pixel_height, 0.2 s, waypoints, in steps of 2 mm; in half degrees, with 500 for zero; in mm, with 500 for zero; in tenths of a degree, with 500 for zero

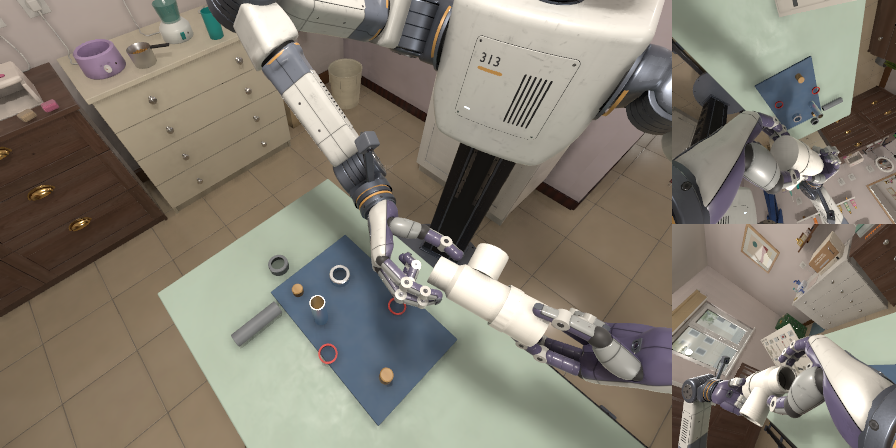R 128 407 190, 83 2 -55, -55 11 -83, 54, tips 15 12 124, 24 81 126, 7 82 126, -10 40 66, -21 40 59. L 227 409 123, -82 0 57, 0 -100 0, 47, tips 15 -15 124, 25 -78 125, 6 -77 125, -10 -43 56, -22 -42 51. Base. Camera 1529, -3 83 56, 100 4 0

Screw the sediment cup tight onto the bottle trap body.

R439272561451500532499t500500500i500501500m500500500r500500500l500499501 L530321561500500500485t505460487i497521496m500520494r500500500l501501501 B500500500
